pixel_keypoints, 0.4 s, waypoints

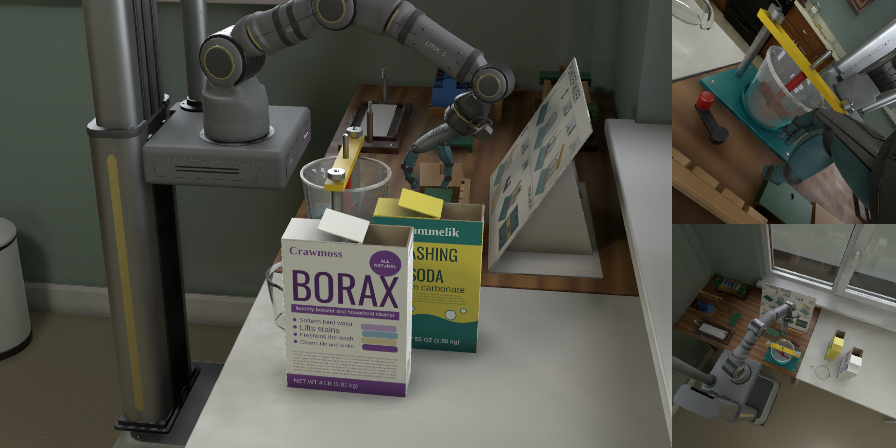R 169 -75 1860, 1 91 42, -98 -6 16, 41, tips 13 12 104, 18 66 105, 3 66 105. Base. Camera 821, -1 -91 -42

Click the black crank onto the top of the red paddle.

R586397476602493477568489477t500499500i500500500m500501500 B500500500
